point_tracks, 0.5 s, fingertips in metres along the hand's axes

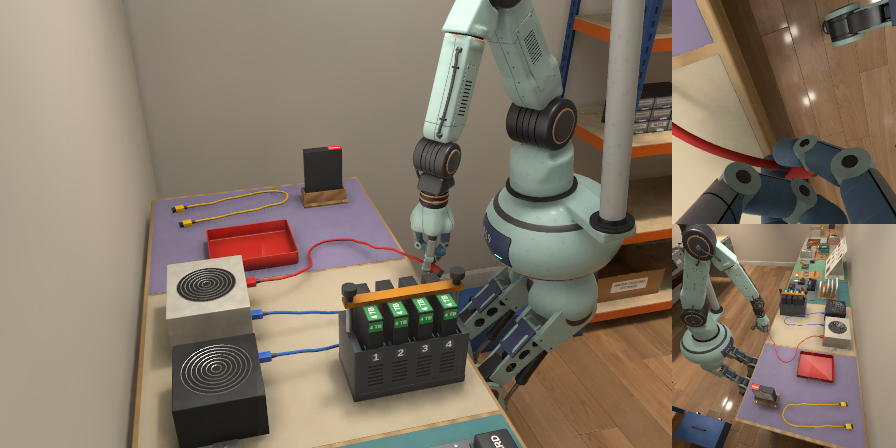R 205 86 1307, 1 87 49, 82 27 -50, 15, tips 0 29 102, 2 -1 142, -16 -1 149. Base. Camera 757, -2 -87 -49
0: (431.6, 213.9, 1.248)
1: (420.8, 259.4, 1.316)
2: (435.0, 264.2, 1.299)
3 thumb: (0.000, 0.029, 0.102)
4 index: (0.002, -0.001, 0.142)
5 middle: (-0.016, -0.001, 0.149)
base: (0.000, 0.000, 0.000)

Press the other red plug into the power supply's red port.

0: (423.9, 203.4, 1.217)
1: (416.9, 249.3, 1.289)
2: (425.4, 257.2, 1.260)
3 thumb: (0.000, 0.028, 0.103)
4 index: (-0.016, -0.004, 0.130)
5 middle: (0.002, -0.001, 0.142)
